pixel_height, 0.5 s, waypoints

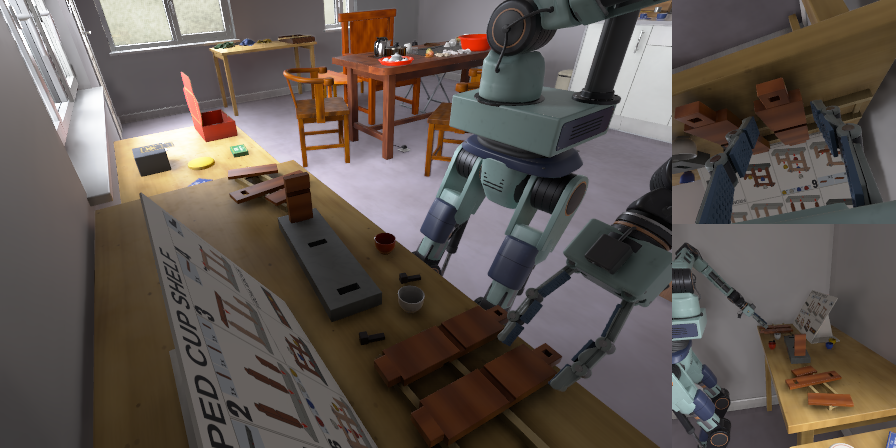R 243 412 312, -63 71 -32, 44 -1 -90, 68. Base. Camera 459, -3 54 84, 100 5 0

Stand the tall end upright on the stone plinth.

R532355040501500500460
